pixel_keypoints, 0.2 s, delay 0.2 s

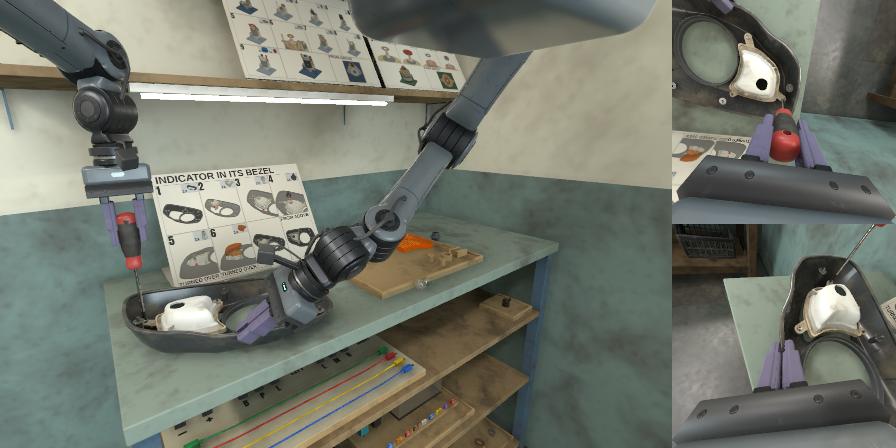R -146 179 574, -75 64 17, -34 -59 73, 6. L -361 21 606, 5 97 22, -85 15 -50, 32. Base. Camera 1217, -2 -96 -26

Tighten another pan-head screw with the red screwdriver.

R464595501413667506410652498 L283419504289523519301520487
